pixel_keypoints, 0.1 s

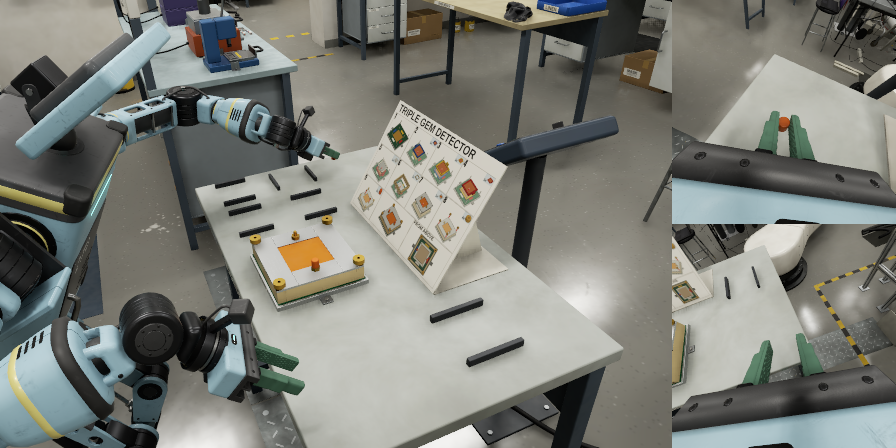R -63 210 752, 78 41 48, 24 52 -82, 34. L -9 -209 1597, 67 20 71, 61 40 -68, 15. Base. Camera 749, -5 -84 -54

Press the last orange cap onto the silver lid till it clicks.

R379685500 L464371484496392486492389480
